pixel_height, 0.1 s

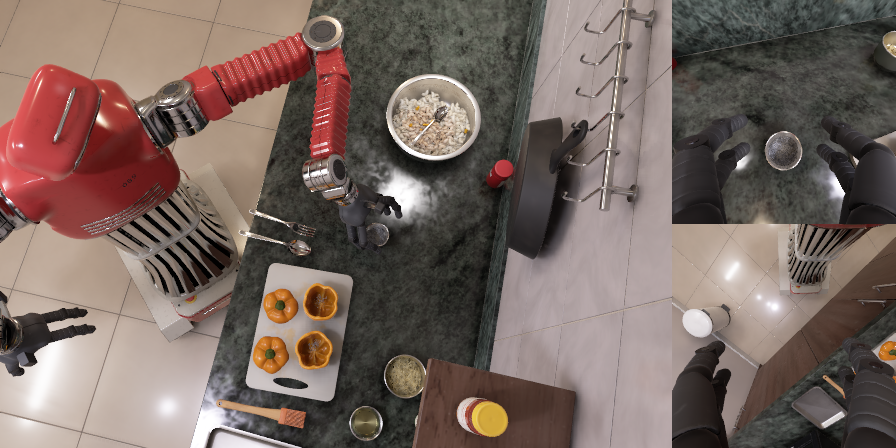R -545 1122 68, 0 100 0, 85 0 53, 126, tips 18 -74 147, 18 74 147, -18 74 147, -18 -74 147. L 105 1322 339, 55 77 -32, -51 0 -86, 82, tips 18 49 147, 18 -49 147, -18 -49 147, -18 48 147. Camera 1412, 0 97 26, 100 0 0

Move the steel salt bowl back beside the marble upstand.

Rr500500500 L381230081500500499501t500500500i500500500m500499500r500501500
